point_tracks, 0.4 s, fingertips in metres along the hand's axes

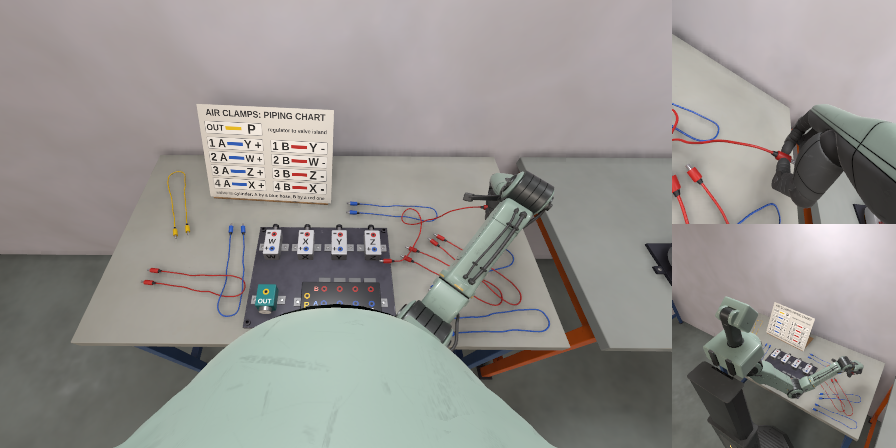R 429 -41 839, 14 53 83, 35 -81 46, 0, tips 23 42 128, 25 68 130, 8 54 76, -14 52 68. Base. Head 0 56. Camera 822, 0 -56 -83
0: (502.7, 180.3, 0.739)
1: (488.4, 211.2, 0.835)
2: (489.2, 205.5, 0.844)
3 thumb: (0.023, 0.042, 0.128)
4 index: (0.025, 0.068, 0.130)
5 middle: (0.008, 0.054, 0.076)
6 ring: (-0.014, 0.052, 0.068)
base: (0.000, 0.000, 0.000)
head: (0.001, 0.977)

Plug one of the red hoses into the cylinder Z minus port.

0: (489.5, 162.3, 0.658)
1: (483.4, 199.3, 0.748)
2: (485.8, 193.2, 0.755)
3 thumb: (0.024, 0.051, 0.124)
4 index: (0.027, 0.058, 0.125)
